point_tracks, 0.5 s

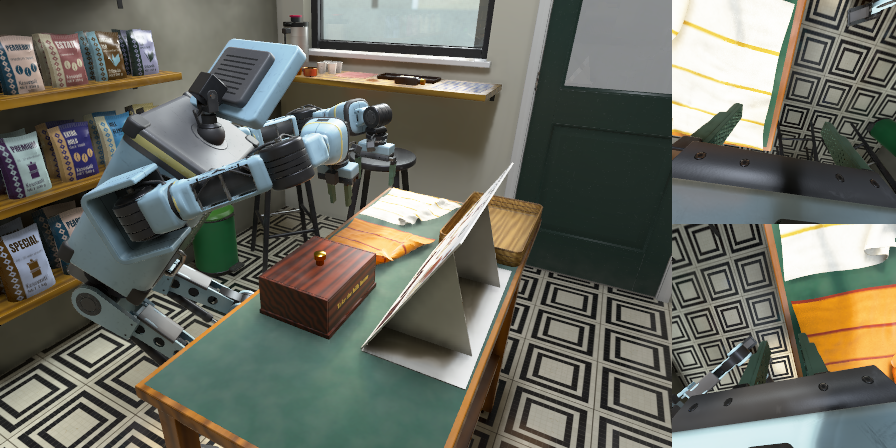R 14 -71 1345, 9 82 57, 87 22 -44, 40. L 129 -153 1523, -1 90 45, -87 -23 44, 110. Base. Camera 606, 1 -90 -44
0: (336.3, 162.7, 1.276)
1: (330.9, 197.0, 1.358)
2: (348.6, 201.0, 1.331)
10: (375.3, 142.2, 1.470)
11: (356.2, 173.6, 1.552)
12: (391.3, 180.9, 1.494)
base: (0.000, 0.000, 0.000)

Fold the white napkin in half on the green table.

10: (375.2, 142.2, 1.470)
11: (356.1, 173.6, 1.552)
12: (391.2, 180.9, 1.495)
base: (0.037, 0.069, -0.033)
